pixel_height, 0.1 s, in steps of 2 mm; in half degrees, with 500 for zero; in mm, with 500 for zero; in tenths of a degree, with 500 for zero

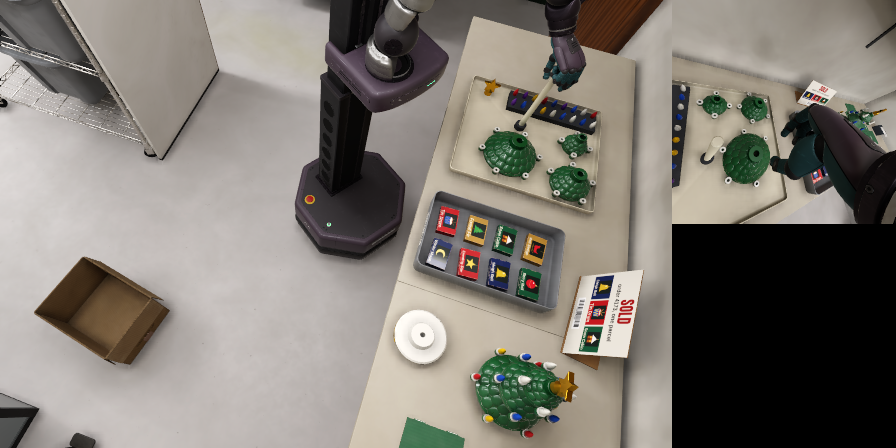R 632 815 803, 0 100 0, 58 0 -81, 22, tips 15 21 124, 16 72 125, 6 43 74, -10 40 66, -22 39 60. Base. Camera 1953, 4 91 41, 100 -5 0

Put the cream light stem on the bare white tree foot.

R562067565500500500502t499499501i499502501m500500500r500500500l500500500 B500500500
